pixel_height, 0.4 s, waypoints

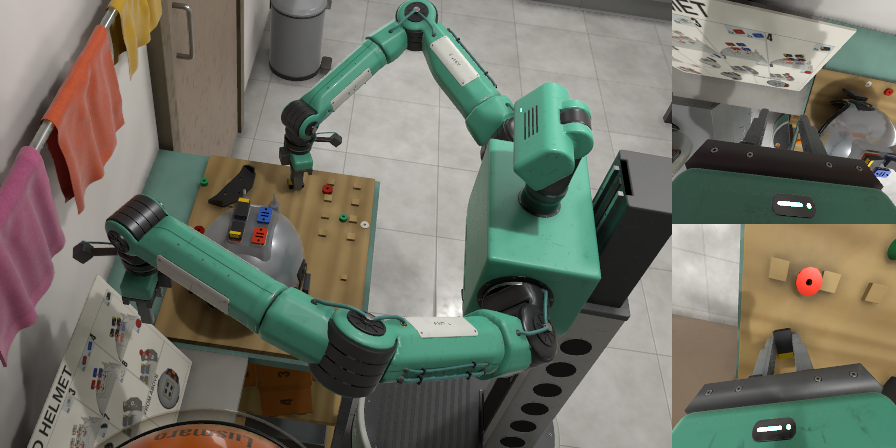R 25 1317 1274, 0 100 0, 28 0 -96, 25. L -215 1037 690, 0 100 0, 11 0 99, 45. Base. Camera 1350, 7 75 65, 100 -10 0

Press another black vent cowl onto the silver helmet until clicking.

R295174063500498500490 L151303312 B500500500
